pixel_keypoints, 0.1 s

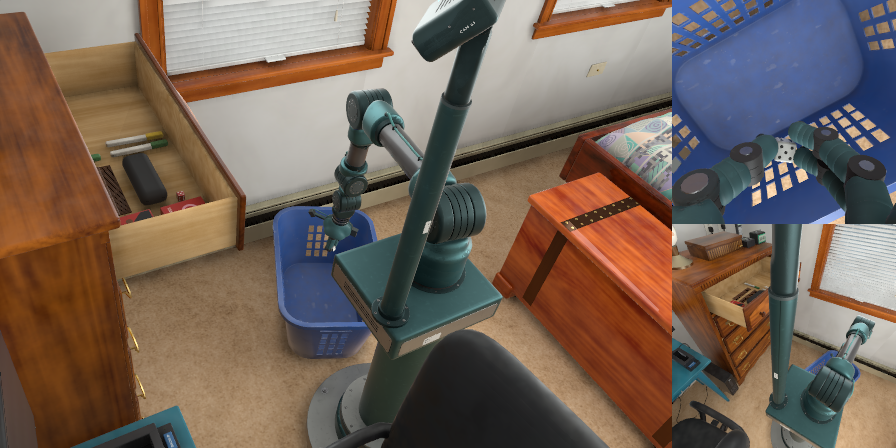R -17 73 2191, -21 60 77, 35 -69 63, 9, tips 0 -14 144, 35 102 130, 12 11 147, -12 14 146, -35 102 130. Camera 1914, 13 -72 -68

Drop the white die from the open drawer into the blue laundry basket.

R499517522492548523495543520t500503499i500500500m500500500r500495498l500500500
